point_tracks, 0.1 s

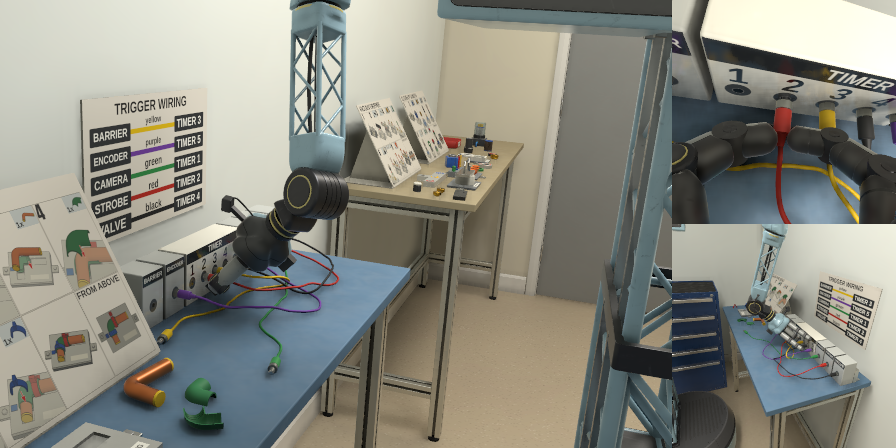R -214 102 1345, -66 55 52, 31 -43 84, 7, tips 0 -18 158, 30 126 156, 0 13 160, -30 125 157. Camera 1350, 6 -97 -25
0: (258.2, 243.8, 1.282)
1: (215.9, 281.9, 1.334)
2: (222.5, 274.6, 1.357)
3: (0.000, -0.018, 0.158)
4: (0.030, 0.126, 0.156)
5: (0.000, 0.013, 0.160)
6: (-0.030, 0.125, 0.157)

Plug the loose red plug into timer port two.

0: (252.4, 242.9, 1.287)
1: (211.2, 279.7, 1.341)
2: (216.1, 274.4, 1.358)
3: (0.000, -0.008, 0.153)
4: (0.030, 0.127, 0.156)
5: (0.000, -0.001, 0.152)
6: (-0.030, 0.127, 0.156)
